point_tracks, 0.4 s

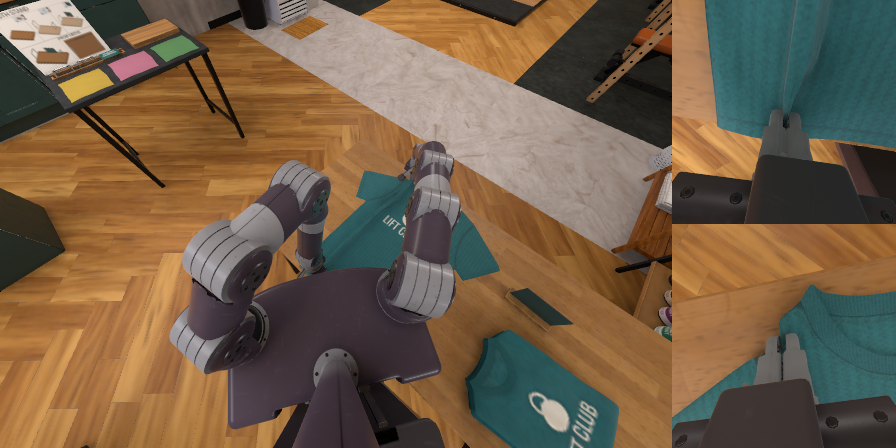R 361 -210 1037, 18 24 95, 71 64 -30, 6. L -79 182 837, -1 45 89, 71 63 -30, 4. Base. Camera 862, 0 -45 -89
0: (417.3, 165.0, 0.922)
1: (410.7, 176.1, 1.041)
2: (415.2, 179.4, 1.033)
10: (311.1, 262.4, 0.729)
11: (315.9, 273.9, 0.833)
12: (311.6, 269.4, 0.840)
base: (0.000, 0.000, 0.000)

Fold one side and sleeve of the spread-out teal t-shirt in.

0: (416.0, 157.5, 0.892)
1: (407.9, 168.4, 1.011)
2: (412.4, 172.2, 1.005)
10: (301.1, 253.6, 0.705)
11: (305.4, 264.6, 0.812)
12: (301.7, 260.5, 0.817)
